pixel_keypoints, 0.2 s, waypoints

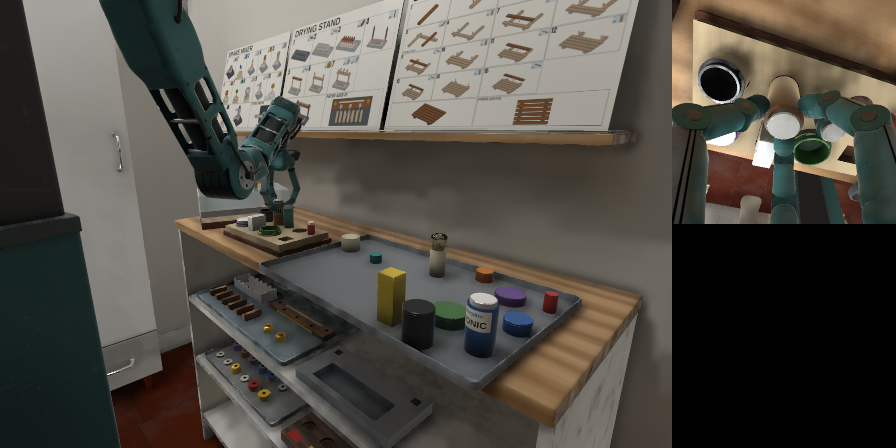R -155 -53 1009, 1 96 27, 51 22 -83, 25, tips 0 -22 151, 19 11 152, -16 9 152. Camera 287, -1 -97 -25

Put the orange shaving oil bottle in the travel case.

R439405502439472496444474509t500525487i470481479m529483479
